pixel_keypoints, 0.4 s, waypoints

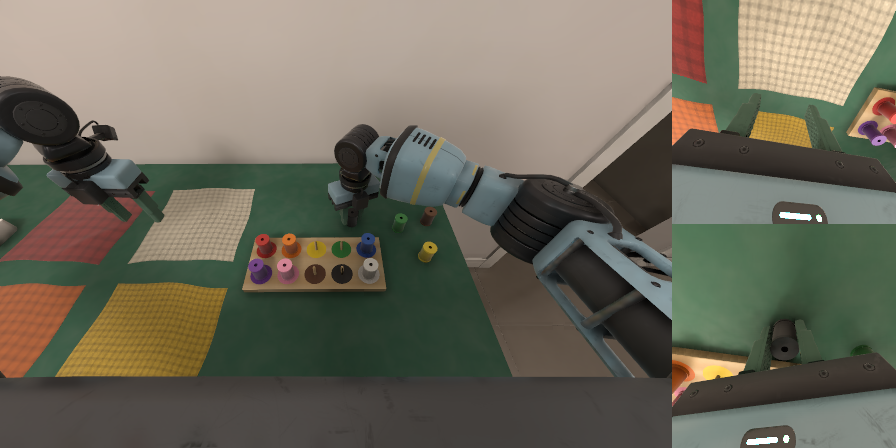R 41 -18 597, -1 61 79, 92 -31 25, 30. L -400 -19 457, -1 62 79, 100 3 -1, 59. Base. Head 0 52. Camera 479, 0 -62 -79

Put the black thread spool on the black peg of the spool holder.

R517435490507490493521482490 B500500500
